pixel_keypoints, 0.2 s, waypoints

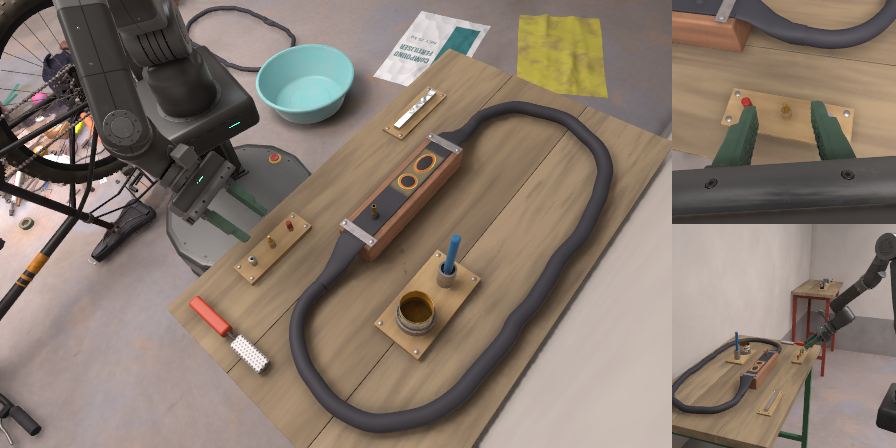R -144 -2 718, 76 58 30, -43 79 -43, 45. Camera 1462, -11 -52 -84

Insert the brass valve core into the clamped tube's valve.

R366447514430496505419523521
